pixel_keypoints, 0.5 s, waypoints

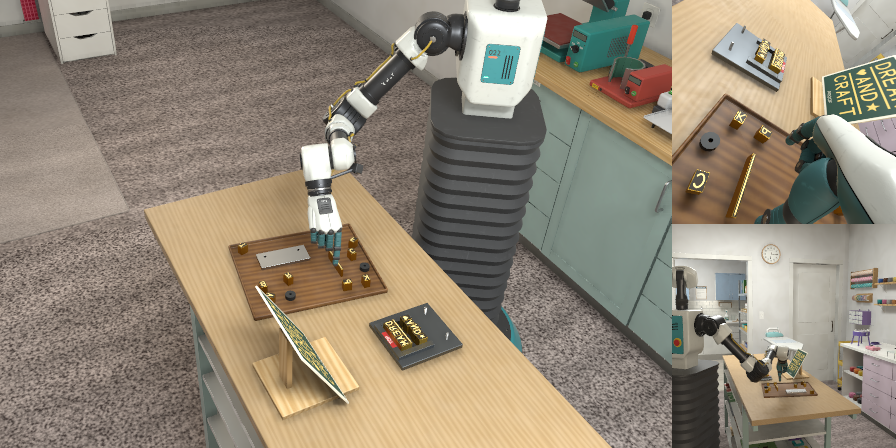R -15 59 1759, -4 79 61, 26 60 -76, 62, tips 15 -6 124, 15 99 125, 6 44 75, -10 41 66, -21 39 60. Base. Camera 1204, 4 -79 -61

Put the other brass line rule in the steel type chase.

R497478505490520506500552504t500499500i500500500m500500500r500500500l500500500 B500500500
